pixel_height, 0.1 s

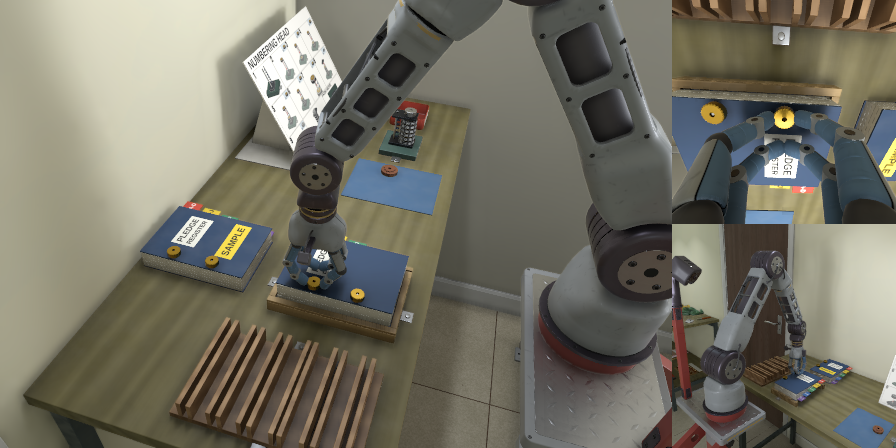R -1 665 650, 1 100 7, -98 0 21, 19, tips 18 -16 147, 18 18 146, -18 6 143, -18 -6 143. Base. Camera 747, 3 65 76, 100 -5 0

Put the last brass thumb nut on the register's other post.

R320273081500558500485t500513495i500481493m500492496r500508496 B500500500
